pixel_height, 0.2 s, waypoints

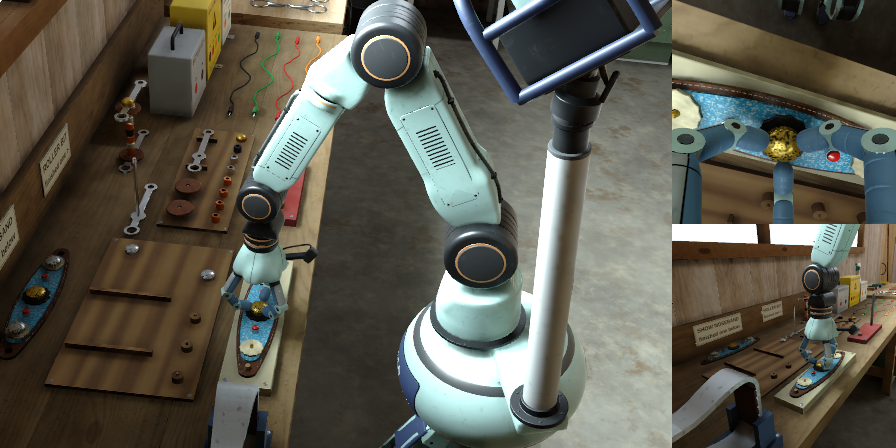R -57 1055 1183, 0 100 0, -29 0 -96, 27, tips 0 -23 132, 18 10 132, -18 10 132. Base. Camera 1090, 5 59 81, 100 -8 0

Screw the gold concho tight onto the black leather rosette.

R258308032500556500485t500508496i490491493m510494494 B500500500
